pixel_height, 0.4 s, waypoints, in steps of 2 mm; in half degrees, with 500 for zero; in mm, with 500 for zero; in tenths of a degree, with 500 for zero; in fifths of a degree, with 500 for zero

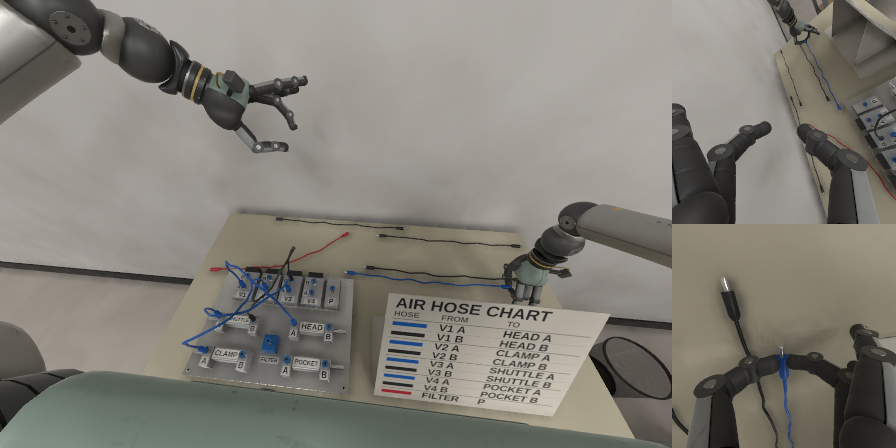R 550 677 308, -2 100 -8, -13 -8 -99, 5, tips 0 -13 128, 23 80 144, 0 9 130, -23 83 143. L -105 230 440, 78 62 13, -36 61 -71, 29, tips 0 24 145, 23 -103 129, 0 -22 147, -23 -101 130. Base. Head 6 49. Camera 1553, 0 76 65, 100 0 0

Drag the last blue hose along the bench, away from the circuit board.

R535292434500500500495t500514491i500499500m500476482r500497502 L284134662500500500499t500500500i500501500m500500500r500499499 B500500500 E500499
